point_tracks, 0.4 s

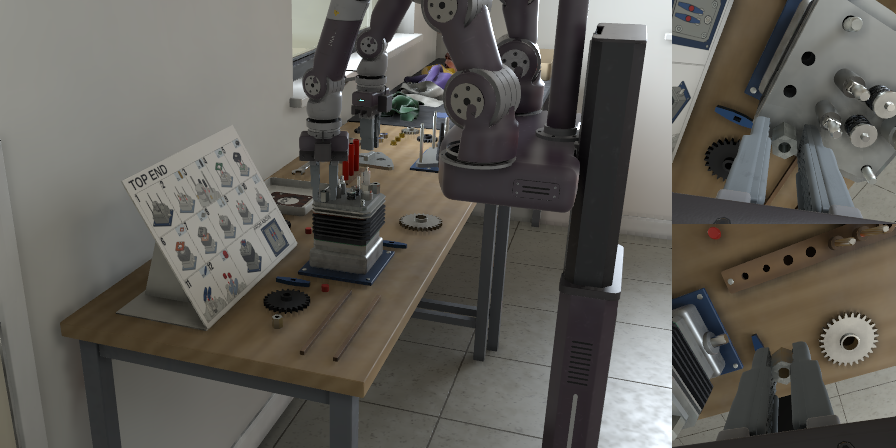R 77 -183 1795, 0 93 36, 48 -32 82, 16. L -23 -63 1600, 0 93 36, 100 1 -4, 24. Base. Camera 694, 0 -93 -36
0: (369.9, 89.5, 1.752)
1: (365.4, 144.1, 1.780)
2: (372.3, 140.4, 1.809)
10: (323.0, 133.8, 1.557)
11: (334.6, 191.8, 1.599)
12: (312.7, 191.6, 1.601)
base: (0.000, 0.000, 0.000)

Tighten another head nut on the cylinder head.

0: (369.9, 89.6, 1.751)
1: (367.0, 143.3, 1.786)
2: (370.9, 141.2, 1.803)
10: (323.5, 134.1, 1.557)
11: (331.6, 192.6, 1.597)
12: (316.1, 191.4, 1.604)
